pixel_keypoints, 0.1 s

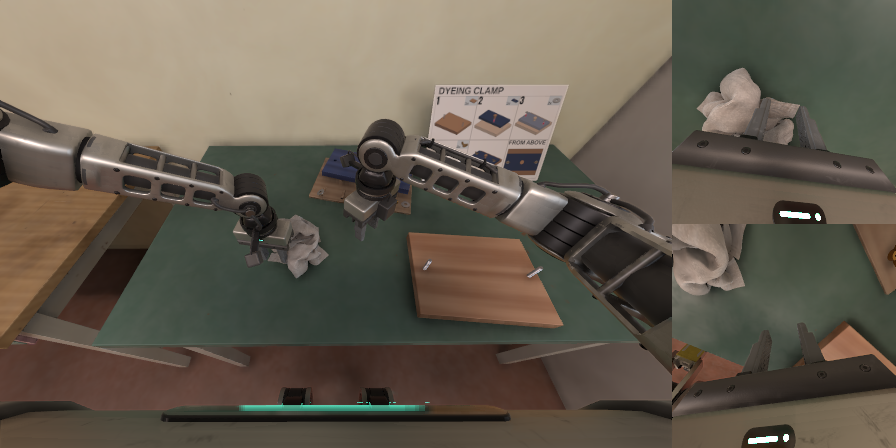R 69 11 503, 0 61 79, 69 -57 44, 37. L -153 79 556, 0 62 79, -99 -12 9, 37. Base. Head 0 52. Camera 519, 0 -62 -79

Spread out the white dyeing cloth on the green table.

R536447500 L427508522428547518450552518 B500500500
